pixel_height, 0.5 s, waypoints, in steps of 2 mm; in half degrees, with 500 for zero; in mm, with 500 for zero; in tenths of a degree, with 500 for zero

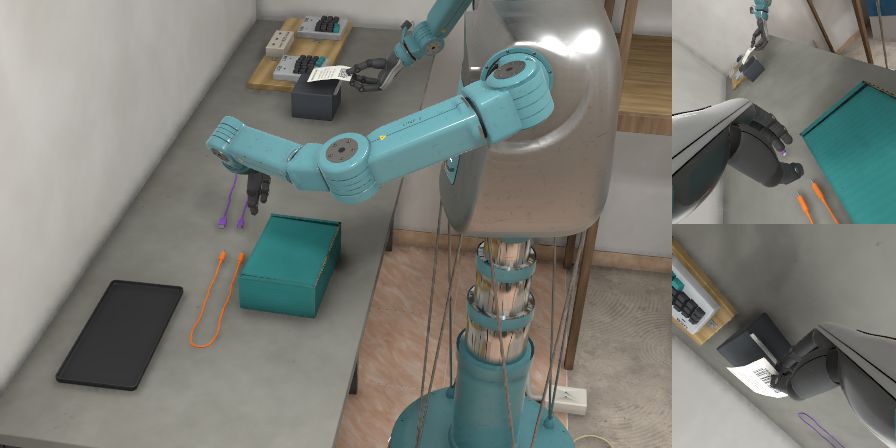R 46 1089 2391, -100 1 -1, 1 100 0, 0, tips 15 41 123, 21 50 125, 5 51 124. L -151 1068 1726, 0 100 0, -21 0 -98, 30, tips 15 -24 124, 21 -69 125, 4 -69 125. Base. Camera 2026, 0 54 84, 100 -1 0

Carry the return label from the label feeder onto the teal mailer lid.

R324098475497500485500t503524489i498482491m500493496 L256201479t500500500i500500500m500500500 B500500500
